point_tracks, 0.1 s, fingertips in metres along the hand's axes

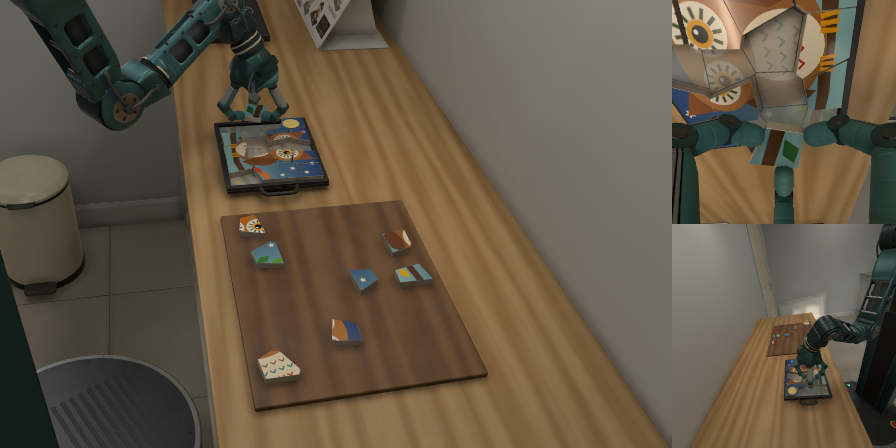R -168 -222 1444, -11 63 77, -90 -39 19, 39, tips 0 -28 136, 24 14 137, -24 14 137. Base. Camera 809, 7 -78 -63
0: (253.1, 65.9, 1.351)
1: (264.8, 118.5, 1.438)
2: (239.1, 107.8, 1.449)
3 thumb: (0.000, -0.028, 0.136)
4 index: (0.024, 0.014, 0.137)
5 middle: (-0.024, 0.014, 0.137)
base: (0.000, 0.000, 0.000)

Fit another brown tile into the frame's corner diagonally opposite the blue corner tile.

0: (233.7, 63.4, 1.370)
1: (244.6, 117.7, 1.449)
2: (223.4, 113.6, 1.452)
3 thumb: (0.000, -0.020, 0.132)
4 index: (0.016, 0.008, 0.132)
5 middle: (-0.017, 0.008, 0.133)
